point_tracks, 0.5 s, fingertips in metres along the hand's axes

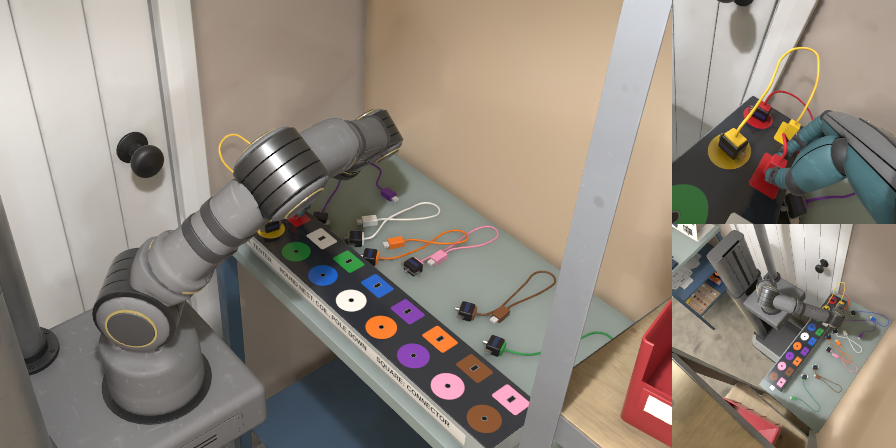R -63 -28 1450, -26 83 49, -59 -54 60, 0, tips 12 30 104, 14 48 105, 6 38 53. Base. Camera 1838, 1 -76 -65
0: (314.6, 140.9, 1.391)
1: (299.5, 209.1, 1.444)
2: (292.5, 202.5, 1.456)
3 thumb: (0.012, 0.030, 0.104)
4 index: (0.014, 0.048, 0.105)
5 middle: (0.006, 0.038, 0.053)
base: (0.000, 0.000, 0.000)

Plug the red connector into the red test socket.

0: (315.1, 143.6, 1.392)
1: (300.5, 211.3, 1.447)
2: (293.6, 204.6, 1.459)
3 thumb: (0.015, 0.051, 0.095)
4 index: (0.017, 0.028, 0.095)
